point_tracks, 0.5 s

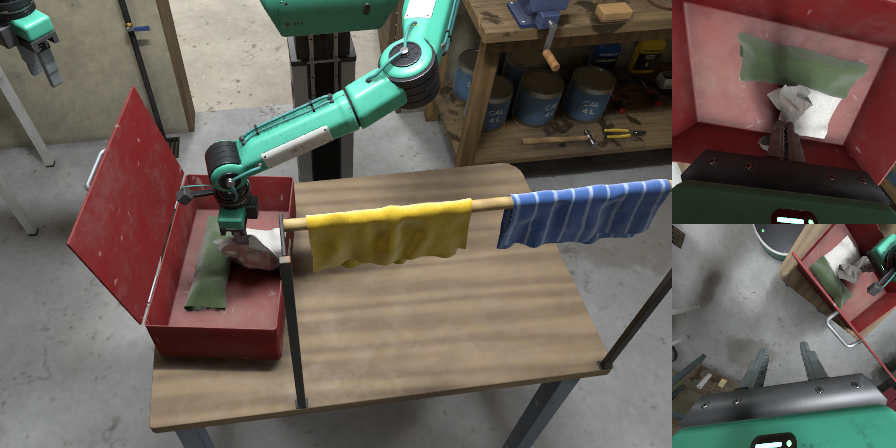R -517 -268 1041, 1 64 77, 80 45 -39, 47. L -198 28 1229, 1 65 76, 3 -76 65, 3. Base. Camera 1091, 0 -64 -77
0: (15.2, 9.9, 0.949)
1: (32.4, 65.5, 1.054)
2: (55.4, 79.0, 1.028)
10: (232.4, 197.6, 1.138)
11: (241.3, 232.3, 1.237)
12: (239.8, 240.7, 1.222)
base: (0.000, 0.000, 0.000)

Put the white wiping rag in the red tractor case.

0: (15.2, 9.6, 0.949)
1: (32.4, 65.3, 1.054)
2: (55.5, 78.7, 1.028)
10: (236.8, 193.1, 1.167)
11: (245.5, 225.1, 1.269)
12: (244.2, 233.2, 1.256)
